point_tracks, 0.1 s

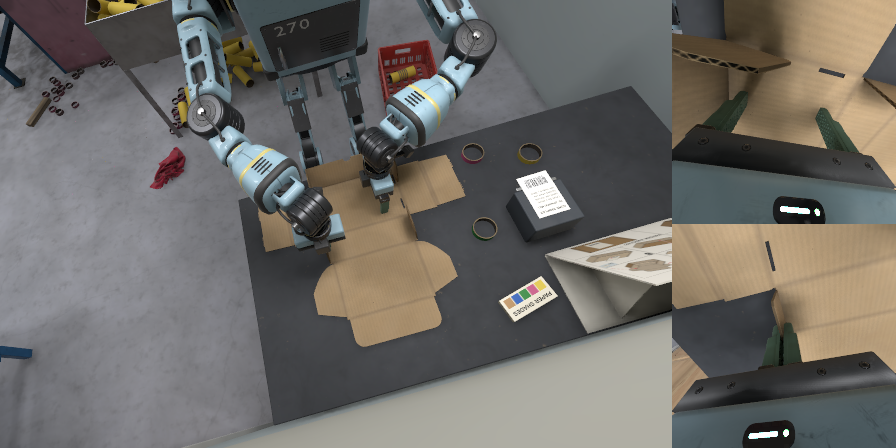R -27 59 904, 12 40 91, 96 -26 -1, 2. L 117 -85 995, 12 41 90, 25 87 -43, 96. Base. Camera 1692, -12 -41 -90
0: (316.1, 227.7, 0.795)
1: (320.0, 247.6, 0.904)
2: (328.6, 245.2, 0.904)
10: (376.7, 168.3, 0.887)
11: (383.9, 210.2, 0.970)
12: (371.3, 175.3, 1.020)
base: (0.000, 0.000, 0.000)

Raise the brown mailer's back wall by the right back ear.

0: (311.3, 214.8, 0.795)
1: (316.7, 237.3, 0.902)
2: (324.5, 235.2, 0.902)
10: (376.9, 170.0, 0.897)
11: (384.1, 211.5, 0.979)
12: (371.4, 176.8, 1.030)
